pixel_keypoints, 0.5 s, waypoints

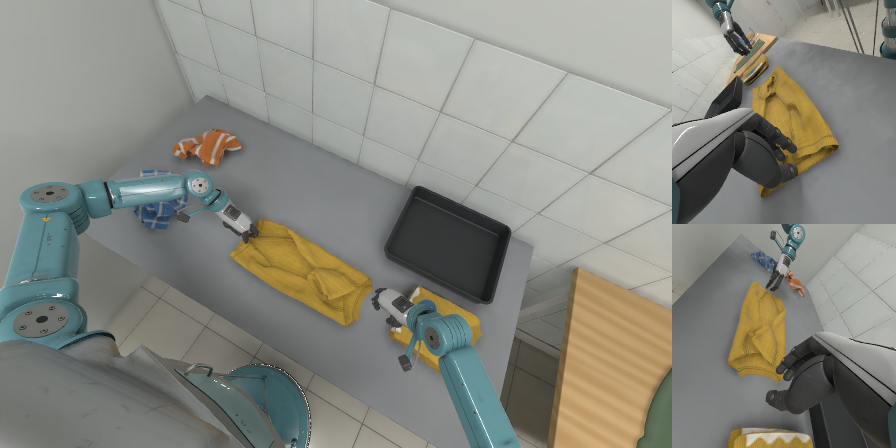R 123 226 776, -7 47 88, -55 -76 36, 27, tips 16 25 124, 21 68 126, 4 68 125. L -287 37 947, -7 47 88, -92 -37 12, 15, tips 12 -31 123, 25 -60 128, 2 -62 127. Base. Camera 1692, 7 -47 -88

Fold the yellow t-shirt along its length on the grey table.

R558613500554645498541617502t500499500i500500500m500500500 L416482502414509500430512504t502507500i498491498m502493499 B500500500
